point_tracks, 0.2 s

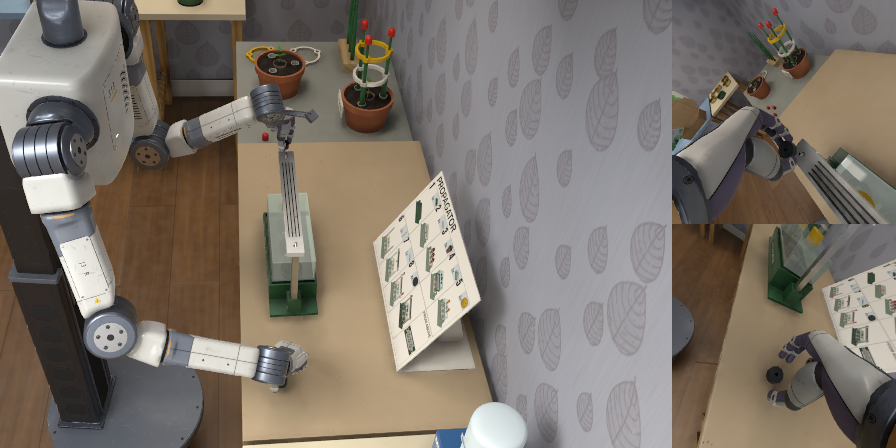R -125 346 1734, -6 70 71, 31 -66 68, 53, tips 15 12 125, 24 80 125, 7 80 126, -10 40 66, -22 39 59. L -134 -208 1949, -7 70 71, -21 68 -70, 21, tips 17 -27 124, 24 -63 125, 6 -64 126, -11 -43 56, -22 -42 51. Camera 2295, 7 -70 -71
0: (280.8, 343.7, 1.649)
1: (274.3, 387.5, 1.709)
2: (285.7, 362.1, 1.759)
3: (0.015, 0.012, 0.125)
4: (0.024, 0.080, 0.125)
5: (0.007, 0.080, 0.126)
6: (-0.010, 0.040, 0.066)
7: (-0.022, 0.039, 0.059)
10: (284.0, 103.9, 1.863)
11: (280.6, 146.8, 1.934)
12: (284.8, 137.0, 1.963)
13: (0.017, -0.027, 0.124)
14: (0.024, -0.063, 0.125)
15: (0.006, -0.064, 0.126)
16: (-0.011, -0.043, 0.056)
17: (-0.022, -0.042, 0.051)

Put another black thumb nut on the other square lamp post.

0: (281.5, 346.6, 1.659)
1: (276.7, 386.2, 1.727)
2: (284.6, 368.4, 1.762)
3: (0.015, 0.024, 0.125)
4: (0.024, 0.068, 0.125)
5: (0.007, 0.067, 0.126)
6: (-0.010, 0.040, 0.065)
7: (-0.021, 0.039, 0.059)
10: (284.0, 104.0, 1.863)
11: (281.4, 145.1, 1.939)
12: (284.1, 138.8, 1.958)
13: (0.018, -0.042, 0.120)
14: (0.023, -0.056, 0.123)
15: (0.006, -0.058, 0.123)
